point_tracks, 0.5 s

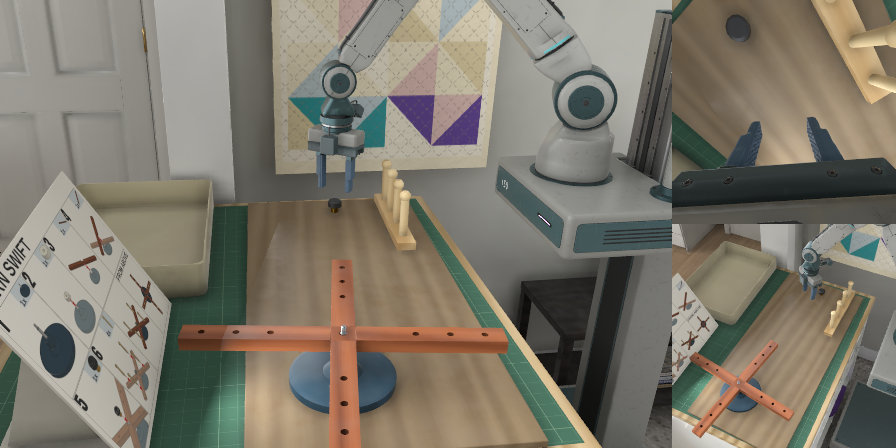R -2 -86 1406, -2 92 40, 90 19 -38, 53. Base. Camera 1418, 1 -92 -40
0: (335.5, 128.5, 1.358)
1: (319.2, 180.1, 1.420)
2: (349.6, 185.7, 1.392)
base: (0.000, 0.000, 0.000)

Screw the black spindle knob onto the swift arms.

0: (334.1, 114.9, 1.466)
1: (319.9, 163.1, 1.530)
2: (347.0, 168.5, 1.497)
